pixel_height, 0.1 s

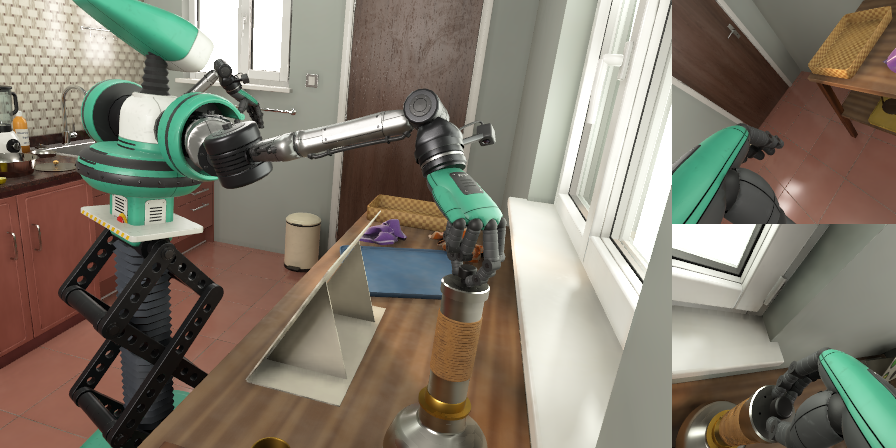R 195 247 608, 1 100 1, 50 0 -87, 18, tips 16 29 124, 24 63 125, 6 63 125, -10 43 56, -22 42 50. L -304 230 1825, 0 100 0, -67 0 -74, 96, tips 15 12 123, 21 -106 124, 4 -106 125, -13 -107 122, -28 -104 102. Base. Camera 597, 2 30 95, 100 -7 0

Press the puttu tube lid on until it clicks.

R467267355500500500502t500499500i500502500m500503500r500500500l501499501 L248125367 B500500500
